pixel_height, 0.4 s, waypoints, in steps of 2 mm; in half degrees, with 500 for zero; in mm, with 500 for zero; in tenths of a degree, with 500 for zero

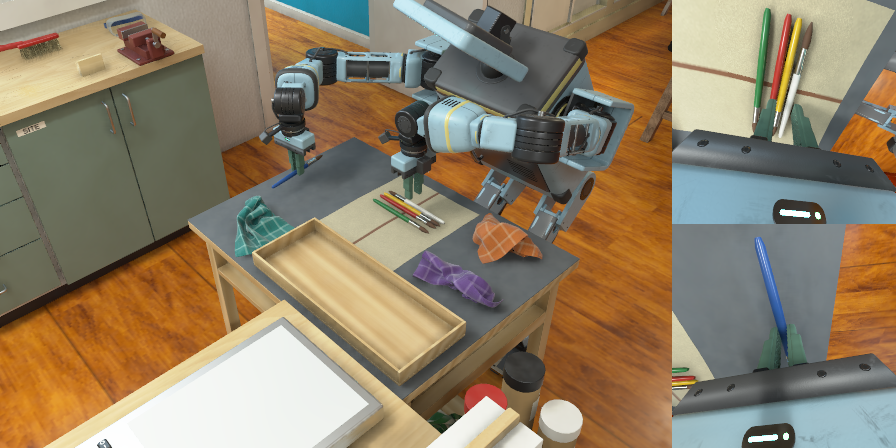R -163 992 1517, 1 100 0, -75 0 66, 11. L 140 976 1364, 0 100 0, 77 0 64, 23. Base. Camera 1890, -4 62 79, 100 6 0

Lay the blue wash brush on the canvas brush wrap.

R311169455500476500497 L435191461500500499505
